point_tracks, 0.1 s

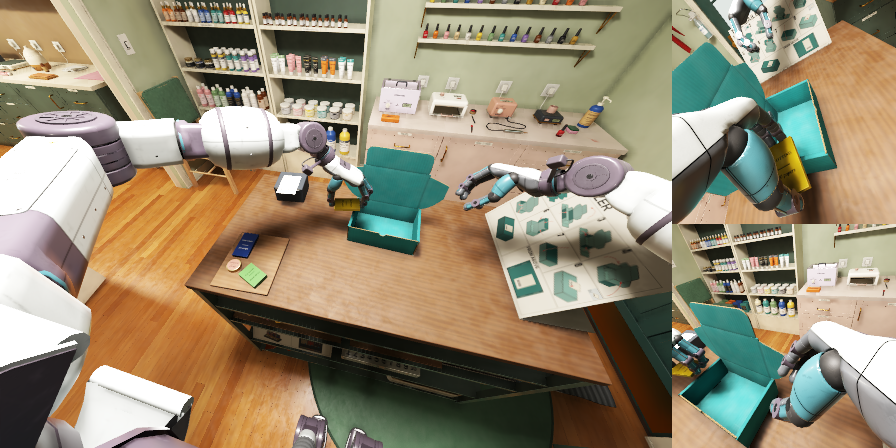R 383 -75 655, -62 51 60, 7 -72 69, 36, tips 21 30 153, 30 86 154, 6 86 154. L 39 -75 769, 0 66 75, -100 0 0, 84, tips 20 -6 154, 30 -109 155, 6 -111 154. Base. Head 14 49. Camera 660, 0 -66 -75
0: (510.5, 170.9, 0.583)
1: (469.2, 203.9, 0.636)
2: (462.7, 191.5, 0.674)
3: (0.021, 0.030, 0.153)
4: (0.030, 0.086, 0.154)
5: (0.006, 0.086, 0.154)
10: (348.1, 172.1, 0.680)
11: (331.4, 201.2, 0.769)
12: (361.5, 201.2, 0.770)
13: (0.020, -0.006, 0.154)
14: (0.030, -0.109, 0.155)
15: (0.006, -0.111, 0.154)
base: (0.000, 0.000, 0.000)
head: (0.251, 0.848)

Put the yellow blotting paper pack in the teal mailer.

0: (510.4, 171.0, 0.583)
1: (469.1, 203.9, 0.636)
2: (462.7, 191.5, 0.674)
3: (0.022, 0.030, 0.153)
4: (0.030, 0.085, 0.155)
5: (0.006, 0.087, 0.154)
10: (368.6, 174.4, 0.678)
11: (351.9, 202.7, 0.770)
12: (377.9, 203.8, 0.766)
13: (0.020, -0.014, 0.154)
14: (0.030, -0.104, 0.155)
15: (0.006, -0.109, 0.154)
head: (0.249, 0.846)
